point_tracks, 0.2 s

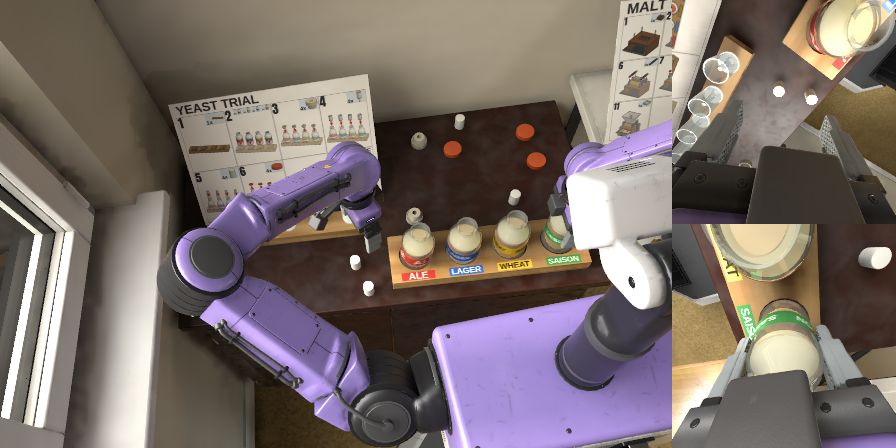R 459 3 1186, 11 46 88, -10 -88 47, 68. L 49 6 1150, 11 46 88, 47 75 -46, 86. Base. Camera 1193, -11 -46 -88
0: (577.9, 194.7, 1.080)
1: (569.0, 244.2, 1.165)
2: (556.8, 205.8, 1.207)
10: (355.5, 194.9, 1.045)
11: (373.9, 246.9, 1.126)
12: (347.3, 205.9, 1.174)
base: (0.000, 0.000, 0.000)

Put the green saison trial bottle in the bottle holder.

0: (576.4, 197.3, 1.087)
1: (567.0, 244.1, 1.175)
2: (556.3, 210.1, 1.211)
10: (355.6, 195.1, 1.044)
11: (373.9, 247.1, 1.126)
12: (347.3, 206.0, 1.174)
